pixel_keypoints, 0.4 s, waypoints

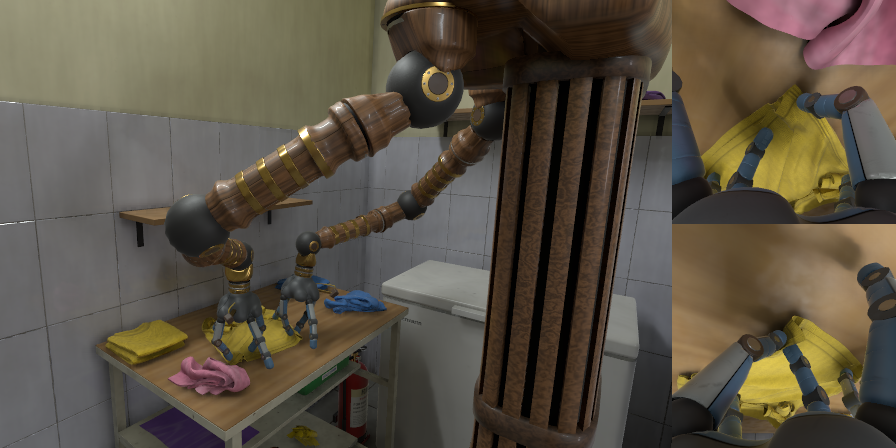R -136 341 1267, -17 98 6, -79 -10 -61, 0, tips 0 -9 181, 116 0 177, 0 10 180, -124 0 174. L -276 364 1137, -3 98 18, -72 10 -69, 52, tips 0 36 179, 146 0 158, 0 -36 179, -146 0 157. Base. Camera 592, 3 -98 -17

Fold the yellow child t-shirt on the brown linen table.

R463602500t500512493i501500500m500487493r495500497 L405632501395695504414684499t500500500i501500500m500500500r500500500 B500500500
